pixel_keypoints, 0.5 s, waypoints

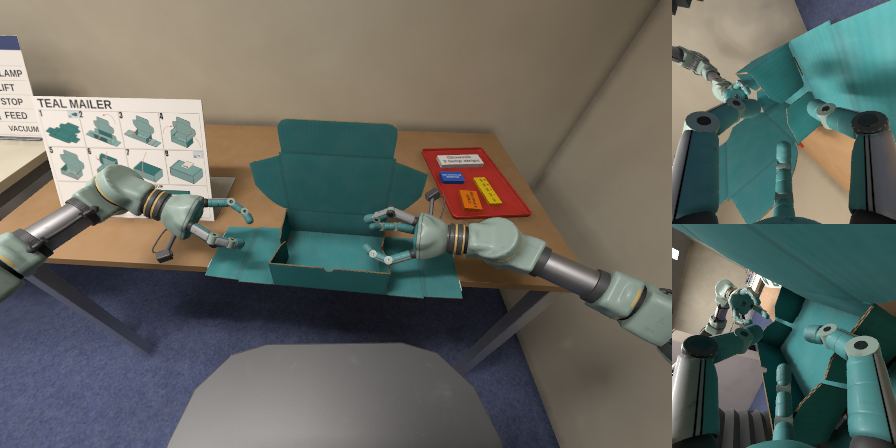R 77 16 585, -93 -8 36, 19 72 67, 50, tips 0 -33 146, 27 16 146, -30 17 147. L -207 24 591, 88 38 30, -47 57 67, 56, tips 0 36 147, 31 -18 147, -32 -18 147. Base. Head -1 47. Camera 1340, 0 -68 -73

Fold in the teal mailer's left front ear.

R590531531531497509535542537t500500500i511528499m497517499 L301518505359560500363536508t500500500i500500500m500500500 B500500500
